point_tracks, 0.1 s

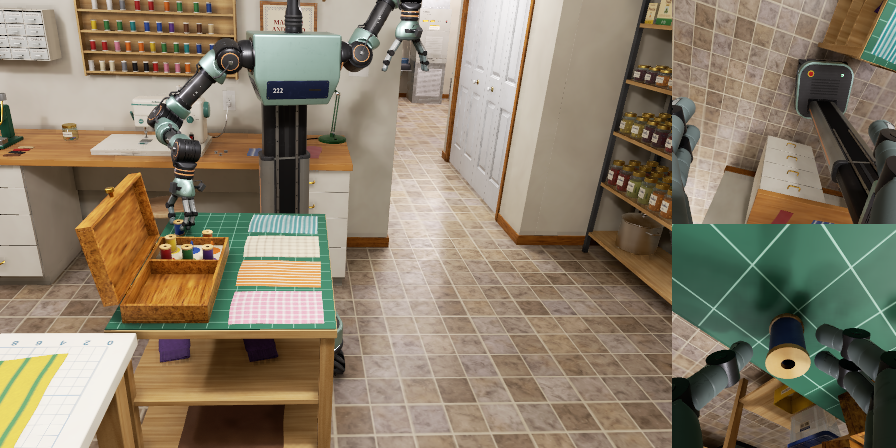R -503 -4 1692, -17 96 22, 79 27 -55, 47, tips 0 -33 146, 12 32 147, -12 32 147. L 236 -533 1791, -3 92 40, -95 9 -29, 126, tips 0 75 145, 12 -74 147, -12 -74 147. Base. Camera 1582, 3 -92 -40
0: (182.1, 185.1, 1.665)
1: (171.5, 218.9, 1.710)
2: (184.8, 224.5, 1.673)
3: (0.000, -0.033, 0.146)
4: (0.012, 0.032, 0.147)
5: (-0.012, 0.032, 0.147)
10: (407.6, 28.2, 1.744)
11: (384.5, 65.9, 1.770)
12: (423.9, 65.8, 1.812)
13: (0.000, 0.075, 0.145)
14: (0.012, -0.074, 0.147)
15: (-0.012, -0.074, 0.147)
base: (0.000, 0.000, 0.000)

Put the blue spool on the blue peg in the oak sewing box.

0: (182.2, 185.1, 1.665)
1: (172.1, 219.1, 1.708)
2: (184.3, 224.3, 1.674)
3: (0.000, -0.029, 0.146)
4: (0.012, 0.028, 0.147)
5: (-0.012, 0.027, 0.147)
10: (407.6, 28.2, 1.744)
11: (384.5, 65.9, 1.770)
12: (423.8, 65.8, 1.812)
